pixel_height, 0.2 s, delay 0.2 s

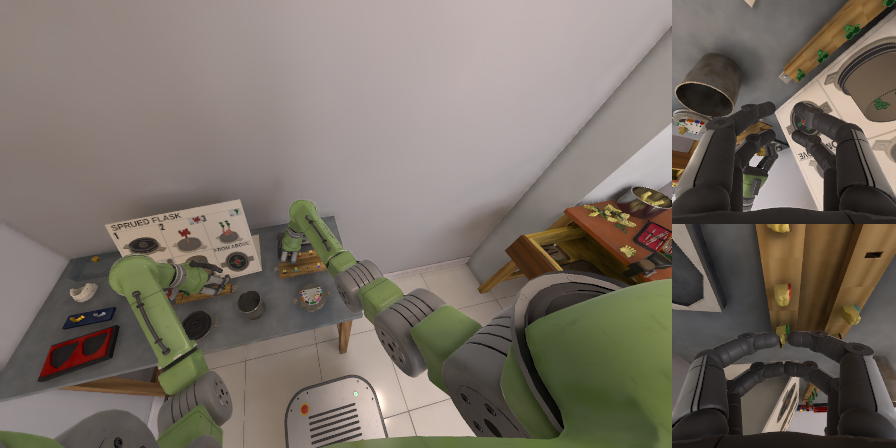R -203 754 462, -41 91 -8, 21 1 -98, 8, tips 18 -12 131, 18 11 131, -18 6 130, -18 -7 130. L -375 668 325, 24 89 39, -81 -4 59, 19, tips 18 18 146, 18 -17 146, -18 -18 146, -18 18 146. Base. Camera 789, 0 77 64, 100 0 0

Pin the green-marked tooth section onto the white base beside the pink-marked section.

R283255067500500500492t500504499i500493496m500497498r500503498 L218278121500500500501t500500500i500500500m500500500r500500500 B500500500
